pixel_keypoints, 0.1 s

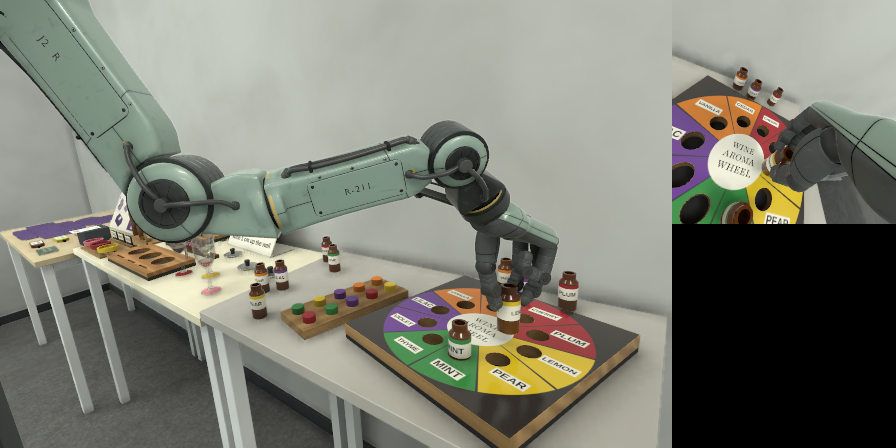R 268 110 575, 8 96 25, 93 -17 34, 25, tips 20 32 149, 31 74 151, 8 77 150, -14 52 67. Base. Camera 384, -8 -97 -24

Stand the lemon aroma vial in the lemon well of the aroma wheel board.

R693504463682622468697615458t502512497i499493498m500496499r500499501
